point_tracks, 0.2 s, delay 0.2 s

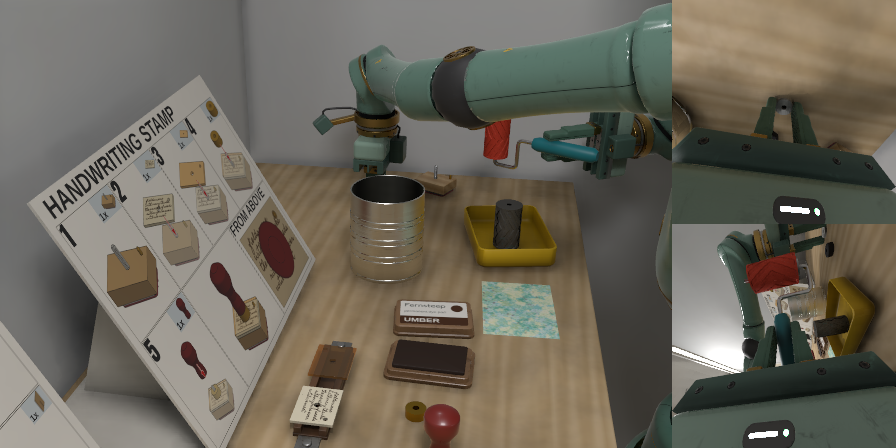R 323 -117 1207, -96 13 -26, 0 90 44, 21. L 64 -33 1298, 1 91 42, 27 -41 87, 23. Base. Camera 1361, -1 -90 -43
0: (620.9, 136.5, 1.237)
1: (552.8, 131.9, 1.198)
2: (549.7, 157.5, 1.216)
10: (375.7, 131.1, 1.247)
11: (377.8, 197.4, 1.316)
12: (371.7, 207.7, 1.279)
base: (0.000, 0.000, 0.000)

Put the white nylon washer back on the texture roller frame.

0: (621.0, 136.5, 1.237)
1: (552.1, 138.2, 1.202)
2: (550.5, 150.9, 1.211)
10: (381.1, 101.8, 1.227)
11: (380.8, 173.0, 1.287)
12: (379.2, 177.6, 1.269)
